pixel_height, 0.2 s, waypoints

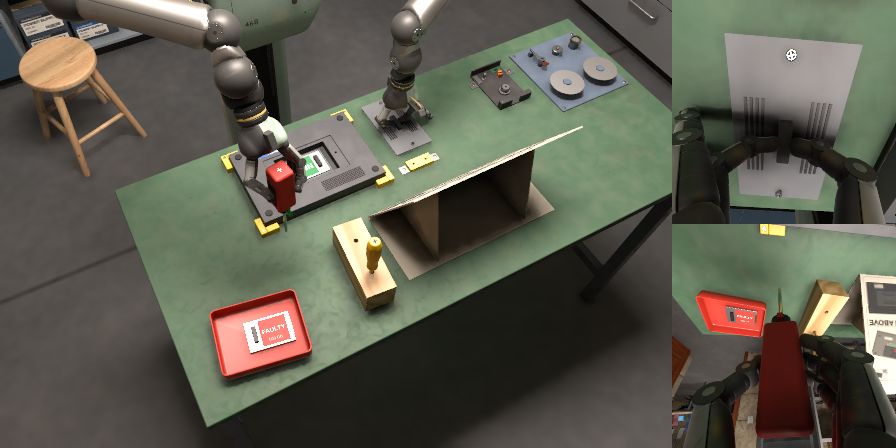R -100 927 669, 31 85 -42, 81 0 59, 36, tips 0 -28 144, 23 25 146, 0 26 146, -23 23 147. L 172 1176 1064, 0 100 1, -88 0 -47, 8, tips 0 14 128, 23 -94 137, 0 -12 130, -23 -93 137. Base. Camera 1183, 1 85 53, 100 -1 0

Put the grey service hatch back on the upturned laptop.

R280186258500500500485t500523492i500487496m500486496r500489497 L396117029500500500492t500489493i500505503m500519487r500504503 B500500500
